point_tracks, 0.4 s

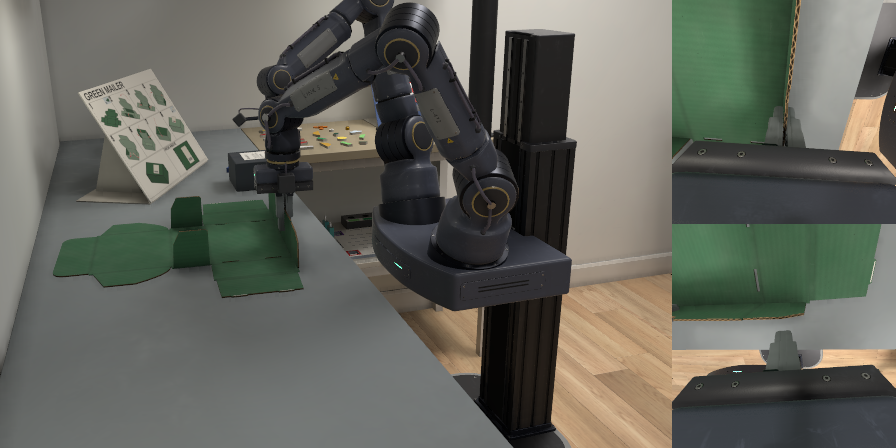R -120 -96 1680, 6 99 13, -22 -12 97, 0. L -103 0 1500, 1 95 33, 97 -8 21, 3. Base. Camera 530, -2 -95 -33
0: (277.9, 126.8, 1.664)
1: (282.4, 180.7, 1.670)
2: (281.1, 180.2, 1.689)
10: (282.0, 165.1, 1.461)
11: (289.3, 222.6, 1.503)
12: (278.1, 223.4, 1.498)
base: (0.000, 0.000, 0.000)

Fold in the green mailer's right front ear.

0: (257.2, 137.5, 1.659)
1: (261.9, 191.5, 1.665)
2: (260.7, 190.8, 1.685)
10: (281.7, 169.5, 1.463)
11: (289.9, 226.7, 1.504)
12: (278.5, 227.7, 1.499)
